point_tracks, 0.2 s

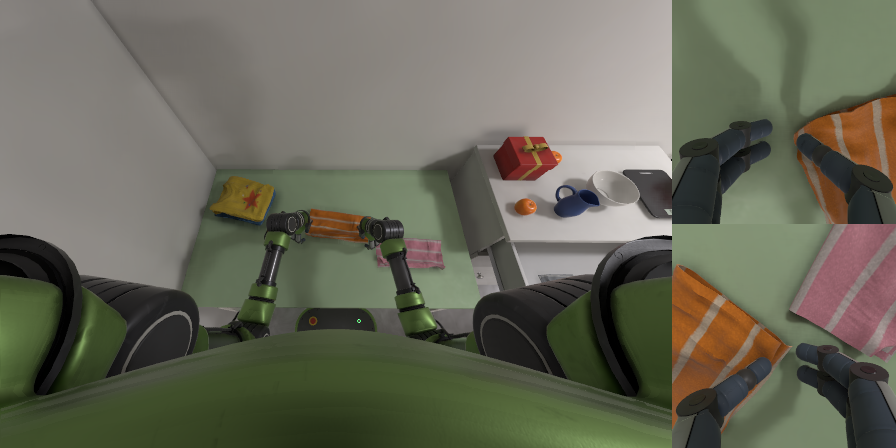R 125 67 934, 0 43 90, 56 75 -36, 22, tips 0 -20 146, 12 19 147, -12 19 147. L -135 43 942, 0 43 90, 54 -76 36, 23, tips 0 20 145, 12 -19 146, -12 -19 147. Base. Head 0 64. Camera 1683, 0 -43 -90
0: (368.9, 227.0, 0.825)
1: (361.9, 235.1, 0.941)
2: (368.1, 243.0, 0.926)
3: (0.000, -0.020, 0.146)
4: (0.012, 0.019, 0.147)
5: (-0.012, 0.019, 0.147)
10: (298.9, 220.7, 0.834)
11: (306.0, 229.3, 0.950)
12: (300.0, 237.1, 0.935)
13: (0.000, 0.020, 0.145)
14: (0.012, -0.019, 0.146)
15: (-0.012, -0.019, 0.147)
base: (0.000, 0.000, 0.000)
head: (0.002, 1.121)

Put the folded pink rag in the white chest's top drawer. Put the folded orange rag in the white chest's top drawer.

0: (372.1, 226.6, 0.814)
1: (364.5, 234.9, 0.930)
2: (371.1, 242.6, 0.915)
10: (298.6, 219.2, 0.824)
11: (306.0, 228.3, 0.940)
12: (299.6, 235.9, 0.925)
15: (-0.012, -0.019, 0.146)
